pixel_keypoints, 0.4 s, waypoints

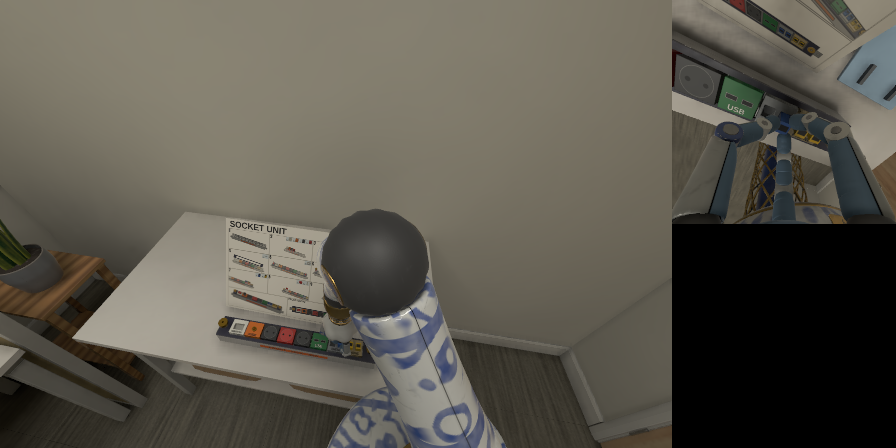R 14 319 730, 2 72 69, 97 15 -17, 14, tips 0 -14 146, 14 8 146, -13 8 147. Base. Camera 811, 0 -73 -69

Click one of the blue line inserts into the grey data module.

R504646514500675511507678515t500515492i478489486m522489486 B500500500
